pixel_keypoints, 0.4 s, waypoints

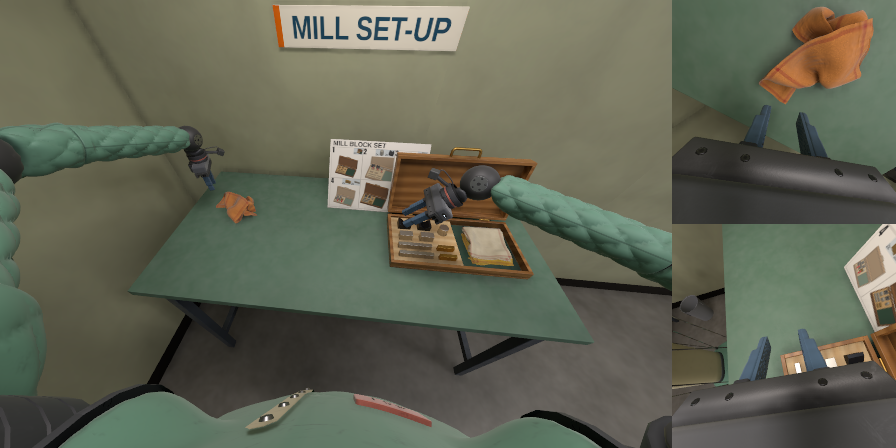R 221 -20 695, -70 40 59, 14 -73 67, 40. L -541 -173 977, 0 68 74, 26 71 -66, 37. Base. Head 3 47. Camera 1587, 0 -67 -74

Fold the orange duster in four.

R608462500570499500569479500 L369417545376457541383445541 B500500500 E501499
